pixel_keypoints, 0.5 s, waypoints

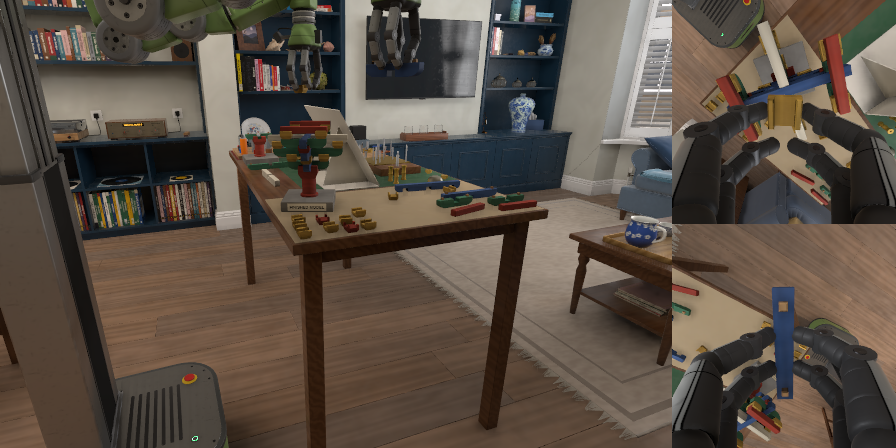R 111 -309 756, 1 94 33, -64 26 -72, 13, tips 18 -14 146, 18 15 146, -18 15 146, -18 -14 146. L -83 -378 1084, 1 94 33, 39 -30 87, 26, tips 18 21 146, 18 -21 146, -18 -11 143, -18 11 143. Base. Camera 1158, -1 -94 -33

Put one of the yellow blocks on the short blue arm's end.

R559152503559258496554257508t500508497i500486494m500487495r500512495 L468220502472292496466292508t500494498i500509497m500500500r500500500 B580570571
